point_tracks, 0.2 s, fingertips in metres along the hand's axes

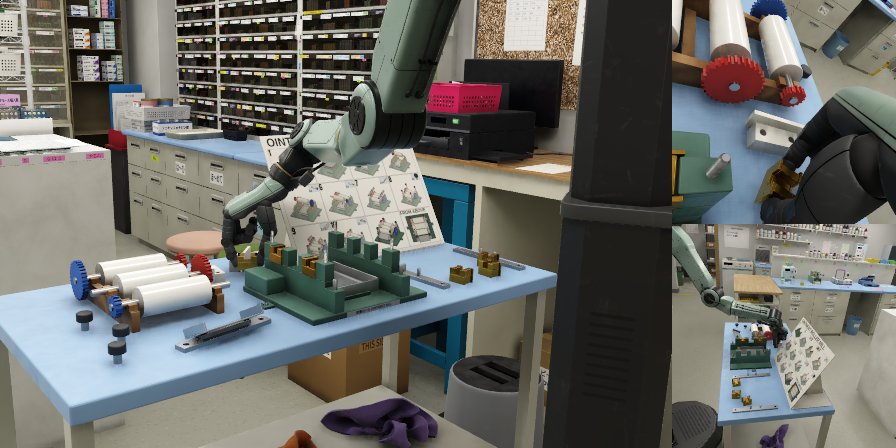R -173 68 1403, -2 97 22, -100 -1 -6, 11, tips 20 35 148, 20 79 150, 8 53 83, -13 49 73. Base. Camera 420, 2 -98 -22
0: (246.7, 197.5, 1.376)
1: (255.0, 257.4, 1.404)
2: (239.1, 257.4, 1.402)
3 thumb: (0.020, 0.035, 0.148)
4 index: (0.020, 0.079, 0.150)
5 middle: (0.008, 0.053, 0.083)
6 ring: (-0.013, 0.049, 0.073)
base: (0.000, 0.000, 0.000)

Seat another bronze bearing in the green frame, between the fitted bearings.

0: (251.3, 186.7, 1.373)
1: (256.6, 247.3, 1.398)
2: (246.7, 246.7, 1.401)
3 thumb: (0.021, 0.053, 0.143)
4 index: (0.023, 0.061, 0.145)
5 middle: (0.008, 0.053, 0.079)
6 ring: (-0.013, 0.050, 0.070)
base: (0.000, 0.000, 0.001)
